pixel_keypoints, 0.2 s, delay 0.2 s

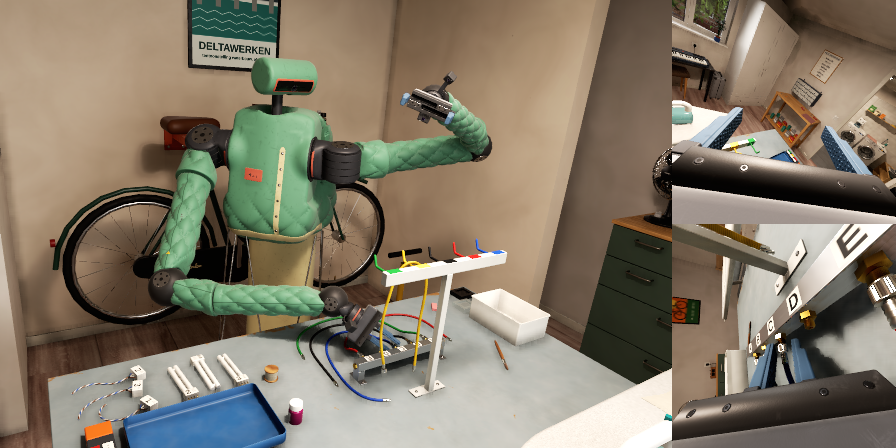R 159 341 1378, 81 59 -7, -59 80 -6, 22. L 226 -286 1239, -27 35 -90, -90 -42 11, 110. Camera 784, 8 -95 -31

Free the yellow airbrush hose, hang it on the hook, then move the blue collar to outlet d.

R523639500559674500553686500 L593320500565314500612345500
